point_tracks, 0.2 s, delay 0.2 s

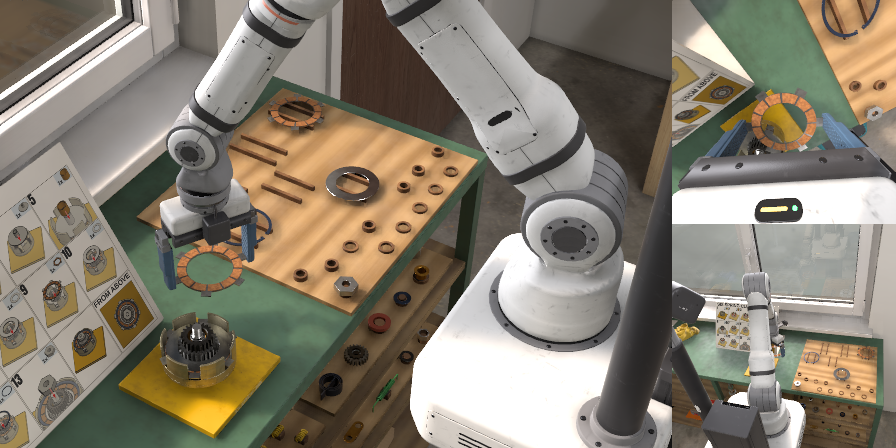R -175 57 1547, -2 75 66, 87 -31 38, 107. Base. Camera 1192, 2 -75 -66
0: (203.8, 197.9, 1.468)
1: (165.8, 279.3, 1.523)
2: (250.1, 249.6, 1.571)
base: (0.000, 0.000, 0.000)

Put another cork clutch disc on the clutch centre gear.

0: (190.8, 250.6, 1.410)
1: (153.9, 332.4, 1.467)
2: (237.7, 301.4, 1.513)
